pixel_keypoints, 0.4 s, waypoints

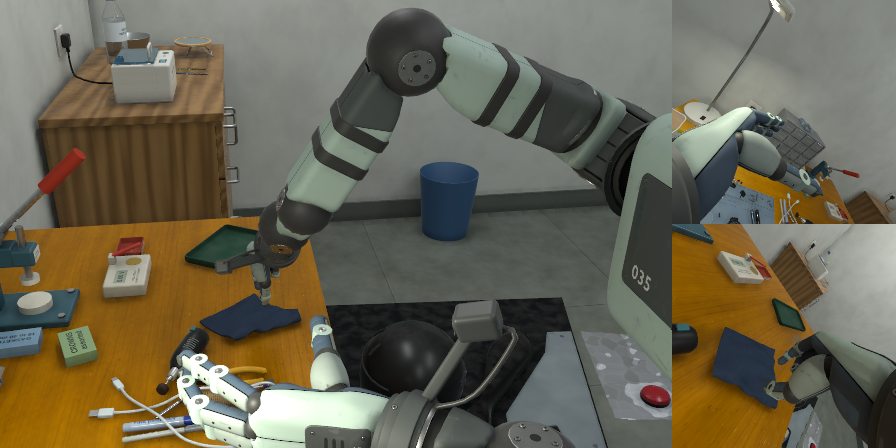R -115 104 1068, -5 85 53, -30 -52 80, 17, tips 13 19 104, 13 60 105, 5 37 62, -9 34 56. L -56 87 494, -45 -42 79, 89 -23 39, 81, tips 13 10 103, 18 -89 104, 3 -89 105, -11 -90 102. Camera 628, 0 -90 -44

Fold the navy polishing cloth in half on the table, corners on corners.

R422500506427610503420587506t500496500i500504500m500500501r500500499 L496853499
